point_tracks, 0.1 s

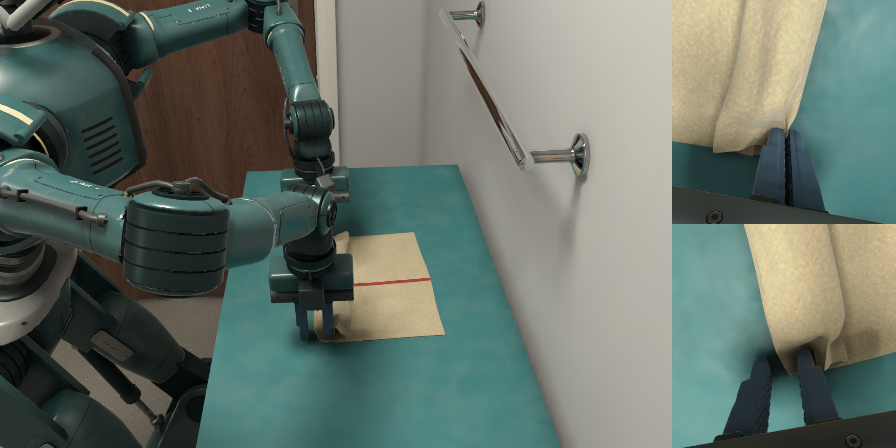R -29 150 1045, 4 81 59, 100 -3 -2, 22. L -29 22 1260, 5 89 45, -100 5 2, 2. Base. Camera 679, -3 -86 -51
0: (309.9, 263.3, 0.975)
1: (300.1, 329.2, 1.046)
2: (329.5, 328.3, 1.045)
10: (313.4, 171.3, 1.206)
11: (311.4, 236.3, 1.260)
12: (324.4, 235.7, 1.259)
base: (0.000, 0.000, 0.000)

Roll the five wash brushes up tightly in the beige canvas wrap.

0: (312.7, 265.5, 0.975)
1: (309.3, 331.1, 1.046)
2: (324.4, 330.6, 1.046)
10: (314.9, 173.8, 1.209)
11: (312.7, 238.4, 1.263)
12: (324.4, 237.9, 1.263)
